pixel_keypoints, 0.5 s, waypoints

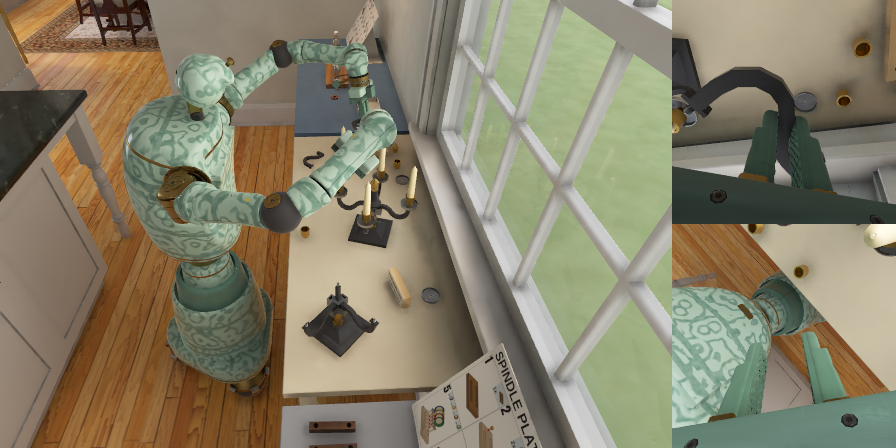R 8 -136 1150, -42 38 82, 70 71 3, 31. L 105 -377 1531, 19 82 54, 43 -56 71, 12. Base. Camera 1023, 0 -74 -68

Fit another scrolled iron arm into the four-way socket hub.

R527388503499410504510432502 L491280436504332424503335427
